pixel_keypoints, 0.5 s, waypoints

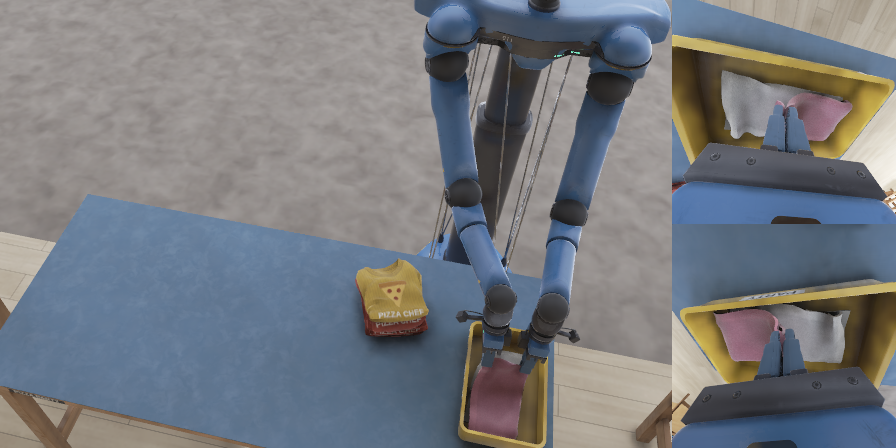R 410 370 1771, -2 81 59, 20 -57 79, 7. L 511 385 1760, -13 79 60, -19 58 -80, 7. Base. Camera 1691, 1 -64 -77

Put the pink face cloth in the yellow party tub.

R655654516648701521648694517 L699666516685712521686704517 B500500500
